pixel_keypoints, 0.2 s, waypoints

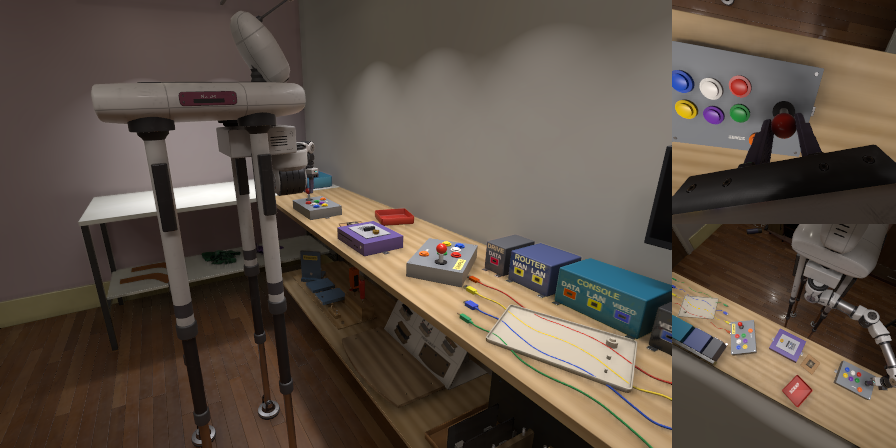R -144 -176 1955, 2 95 31, -75 -19 64, 31. Base. Camera 525, -3 -95 -31

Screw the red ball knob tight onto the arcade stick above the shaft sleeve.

R471415500473450504471448496 B500500500
